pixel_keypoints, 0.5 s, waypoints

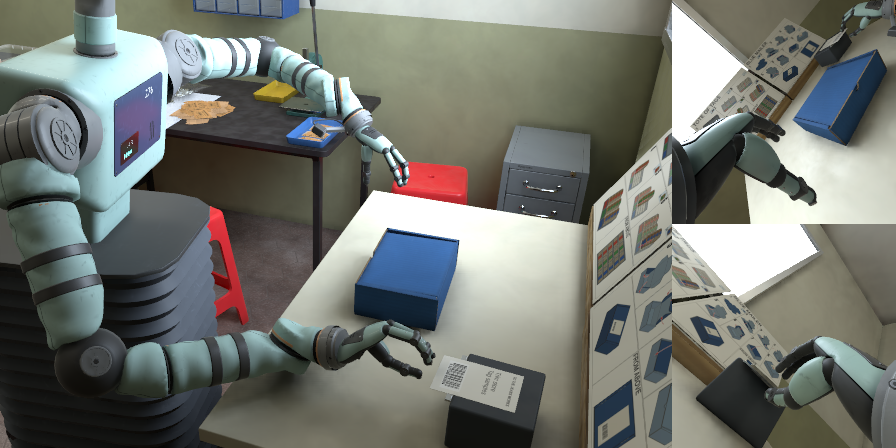R 120 198 920, 85 51 -14, 36 -75 -56, 24, tips 13 21 105, 18 58 106, 4 58 106. L 98 -91 1342, 17 93 32, -75 -8 65, 78, tips 12 6 105, 18 -85 105, 3 -85 105. Base. Camera 1462, 2 -88 -47

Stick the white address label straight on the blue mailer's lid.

R534647489598730490613698487t500500500i500500500m500500500 L537349500t500500500i500500500m500499499 B500500500
